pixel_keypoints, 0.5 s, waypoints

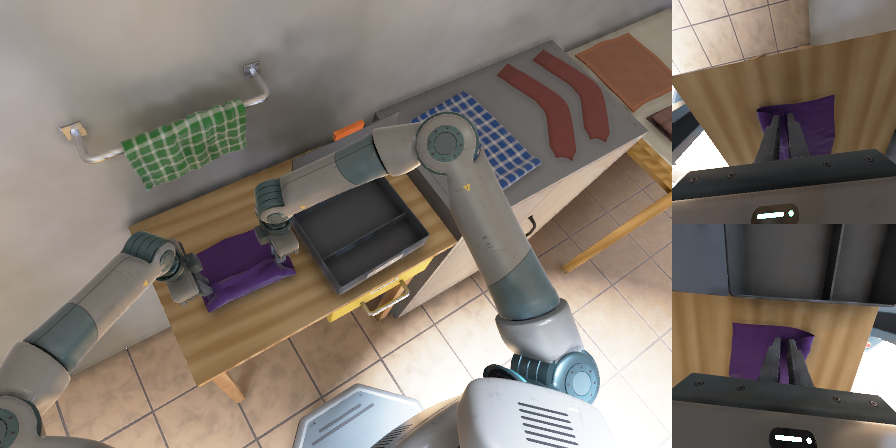R -141 74 1090, -9 45 89, 47 80 -37, 14. L -306 146 1034, 11 36 93, -48 -80 36, 14. Base. Camera 1054, 9 -46 -89

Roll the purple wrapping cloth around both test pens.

R427470518427498516433514516 L335528519 B500500500
